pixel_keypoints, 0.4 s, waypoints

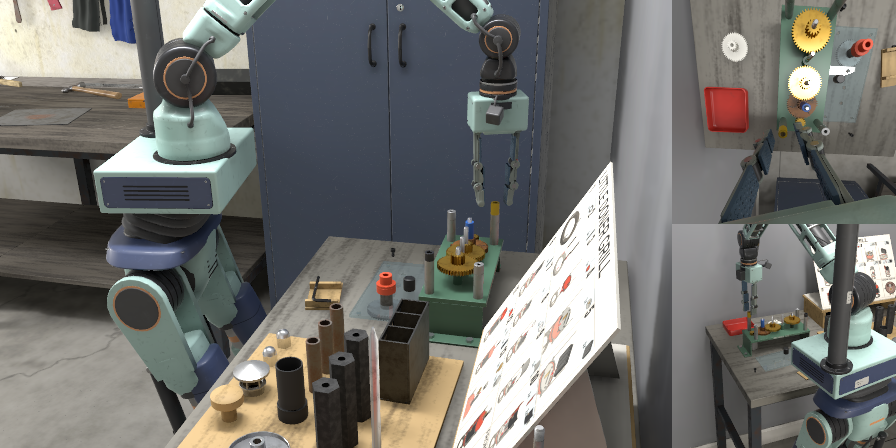R 288 -57 1399, 5 92 38, -100 5 0, 37. Base. Camera 672, -5 -92 -38

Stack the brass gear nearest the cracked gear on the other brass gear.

R638361463 B500500500
